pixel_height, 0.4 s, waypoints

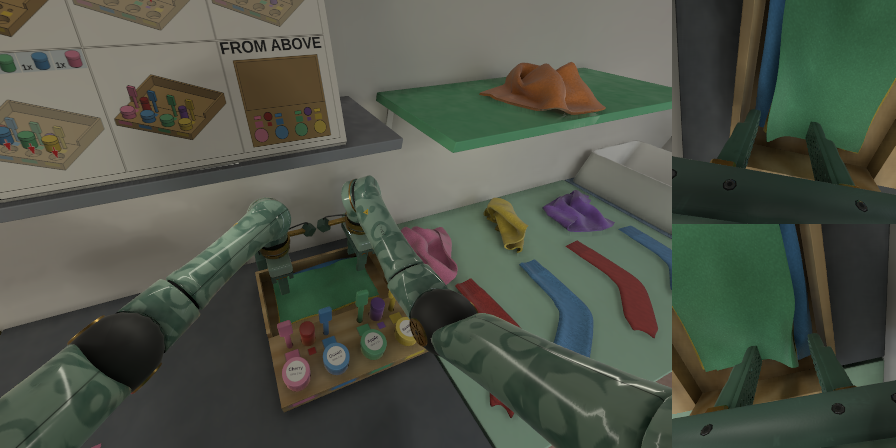R 53 546 471, -1 100 4, -35 -4 94, 49. L -132 548 400, -1 100 4, 35 4 -94, 48. Base. Head -12 42. Camera 597, 0 67 74, 100 0 0

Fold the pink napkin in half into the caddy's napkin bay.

R355255058500500500499 L281278056500500500500 B500500500
